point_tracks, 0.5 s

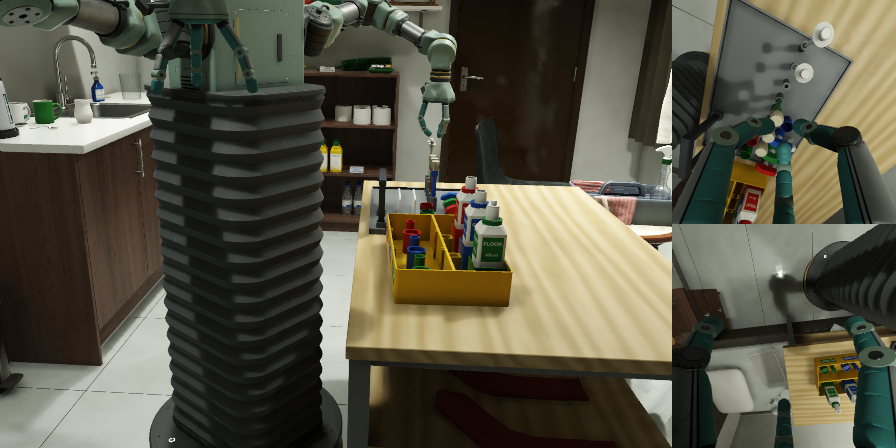R -212 -224 942, -1 95 32, 66 -23 72, 142, tips 0 -82 147, 71 41 147, -71 41 147. L 303 -278 1794, -2 95 30, 64 -22 73, 26, tips 0 21 146, 18 -11 147, -18 -10 147. Base. Camera 525, 1 -95 -31
0: (197.1, 1.1, 0.904)
1: (157.1, 85.0, 0.883)
2: (240.9, 79.0, 1.000)
3: (0.000, -0.082, 0.147)
4: (0.071, 0.041, 0.147)
5: (-0.071, 0.041, 0.147)
10: (438.2, 90.4, 1.757)
11: (439.2, 130.1, 1.810)
12: (431.4, 131.8, 1.777)
13: (0.000, 0.021, 0.146)
14: (0.018, -0.011, 0.147)
15: (-0.018, -0.010, 0.147)
base: (0.000, 0.000, 0.000)

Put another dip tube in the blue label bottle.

0: (197.3, 1.2, 0.904)
1: (157.4, 85.1, 0.884)
2: (241.1, 79.0, 1.000)
10: (434.0, 89.7, 1.823)
11: (435.3, 127.9, 1.878)
12: (427.6, 129.6, 1.844)
15: (-0.019, -0.011, 0.147)
